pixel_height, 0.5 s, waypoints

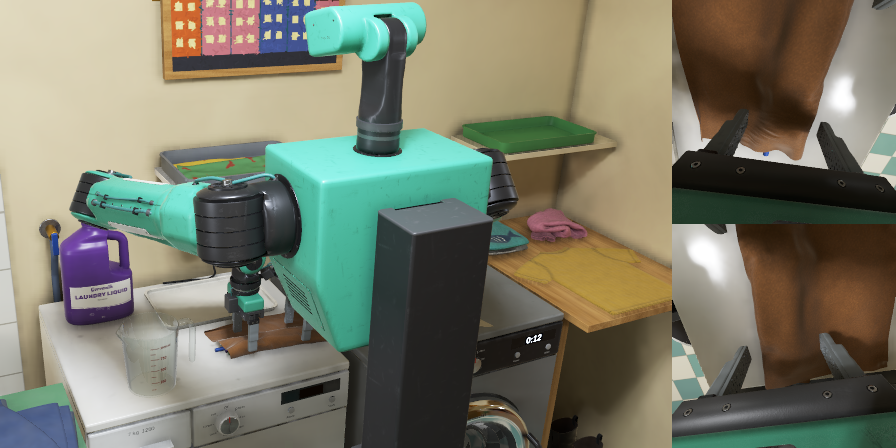R -46 952 1683, -8 100 -4, -48 0 88, 82. L -166 953 1630, -1 100 1, 47 1 -88, 82. Base. Camera 991, 2 38 93, 100 -5 0

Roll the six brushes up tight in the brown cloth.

R296332020500500500500 L244343018500500500500
